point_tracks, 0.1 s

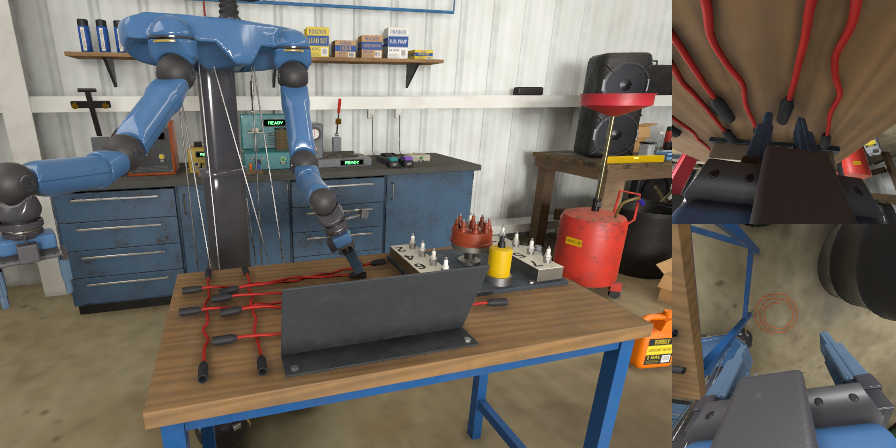R -595 138 821, 0 96 30, -78 19 -60, 94. L 64 125 1208, 45 84 30, -7 -30 95, 31. Base. Camera 515, 0 -96 -30
0: (23.3, 235.1, 0.785)
1: (70.1, 284.1, 0.855)
2: (0.8, 300.6, 0.787)
10: (338.4, 231.3, 1.172)
11: (355.6, 262.1, 1.232)
12: (357.7, 269.0, 1.184)
base: (0.000, 0.000, 0.000)

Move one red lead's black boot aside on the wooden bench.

0: (23.3, 235.2, 0.785)
1: (70.1, 284.2, 0.855)
2: (0.7, 300.7, 0.787)
10: (337.9, 236.0, 1.177)
11: (355.3, 266.6, 1.236)
12: (357.2, 273.6, 1.188)
